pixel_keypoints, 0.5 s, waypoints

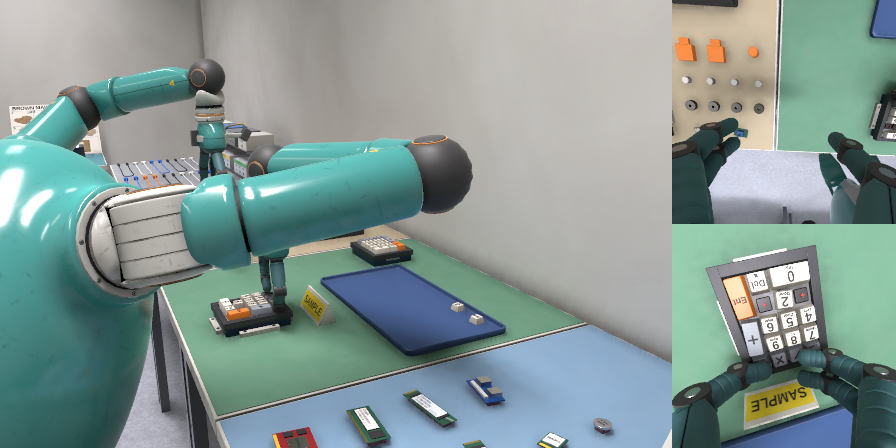R -104 126 1002, -1 92 39, -24 -38 89, 24, tips 0 -20 130, 12 21 131, -12 20 131. L -249 -65 1214, 3 96 26, 40 23 -89, 97, tips 0 58 145, 12 -57 146, -12 -57 147. Base. Camera 417, -3 -97 -26

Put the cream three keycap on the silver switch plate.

R487494502485600497502583493t500497500i500500500m500501500 L376365500388460497375445502t500501501i500500500m500499500 B500500500
